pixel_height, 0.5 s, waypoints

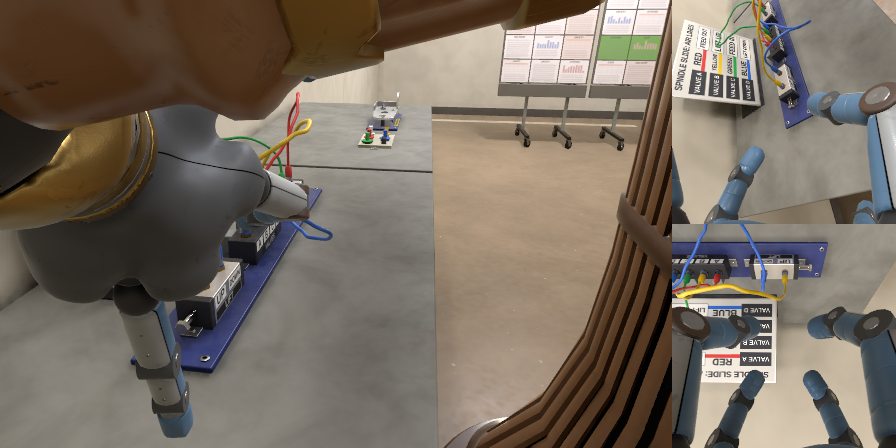R -51 36 622, -50 86 9, -72 -35 -60, 71, tips 0 -45 179, 45 0 179, 0 45 179, -45 0 179. L -112 139 359, -7 49 87, 100 2 7, 70, tips 0 45 178, 146 0 157, 0 -45 178, -144 0 159. Base. Camera 414, 0 38 93, 100 0 0

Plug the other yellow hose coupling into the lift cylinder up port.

done
